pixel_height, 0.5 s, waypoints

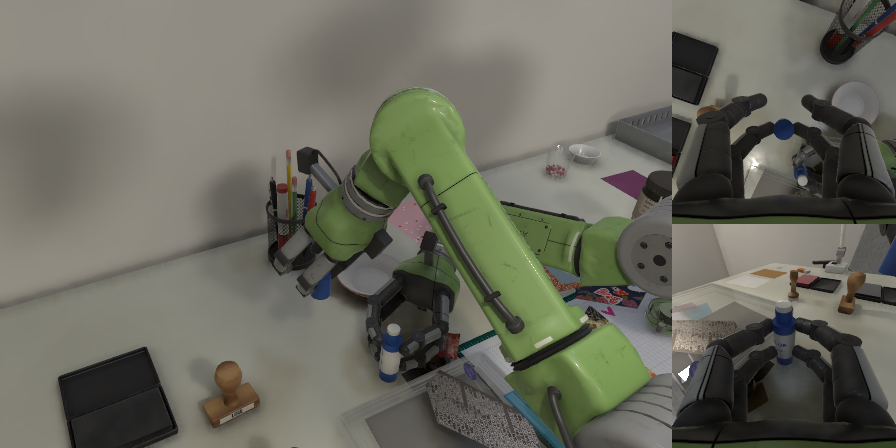R 91 524 491, -45 24 -86, -89 -1 46, 19, tips 19 -17 146, 18 18 146, -18 17 146, -18 -15 146. L -14 425 529, -37 87 33, 67 0 74, 37, tips 18 27 147, 18 -27 147, -18 -17 145, -18 18 145. Camera 566, 2 56 83, 100 -3 0

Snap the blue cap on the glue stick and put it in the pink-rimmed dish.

R393348043500500500485t500518492i500473487m500474488r500524488 L382278150500532500499t500500500i500500501m500513495r500486494
